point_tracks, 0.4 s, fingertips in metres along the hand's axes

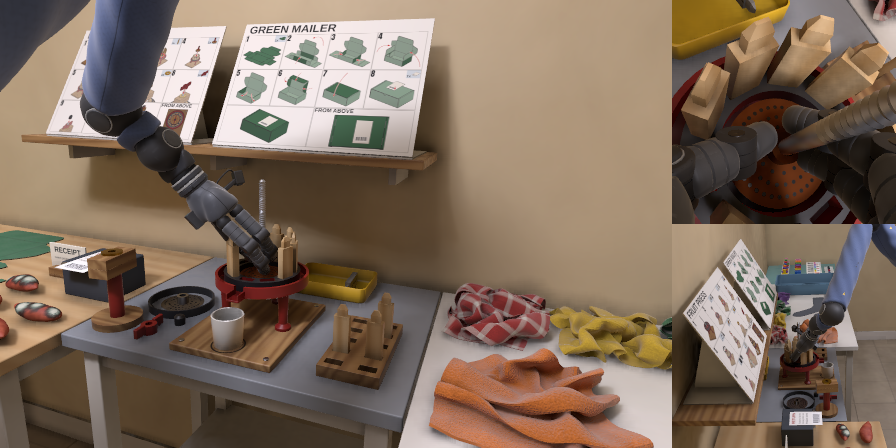R -140 67 836, 60 74 31, 51 -6 -86, 8, tips 0 -16 176, 15 8 175, -15 20 178. Base. Camera 395, 3 -97 -24
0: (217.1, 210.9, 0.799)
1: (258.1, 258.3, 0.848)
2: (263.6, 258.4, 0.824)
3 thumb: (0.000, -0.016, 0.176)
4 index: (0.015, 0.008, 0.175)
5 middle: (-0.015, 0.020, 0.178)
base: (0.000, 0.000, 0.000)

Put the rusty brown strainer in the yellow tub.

0: (215.6, 172.3, 0.782)
1: (258.4, 222.8, 0.827)
2: (262.4, 222.1, 0.810)
3 thumb: (0.000, -0.006, 0.171)
4 index: (0.015, 0.008, 0.174)
5 middle: (-0.015, 0.005, 0.173)
